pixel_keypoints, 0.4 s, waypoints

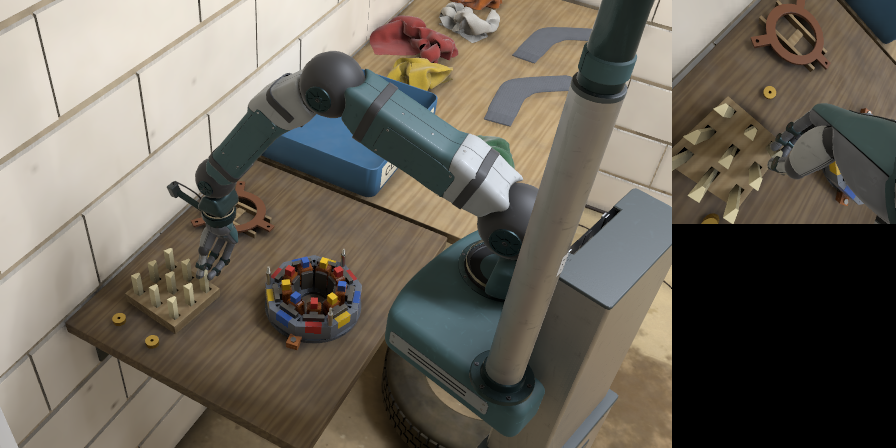R -262 96 1547, -39 90 18, 45 2 89, 9, tips 15 31 125, 25 54 126, 6 55 126. Base. Camera 1214, 5 -73 -68

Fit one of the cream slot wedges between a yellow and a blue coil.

R394476487369557490375556485t500505499i499497499m500498499 B500500500
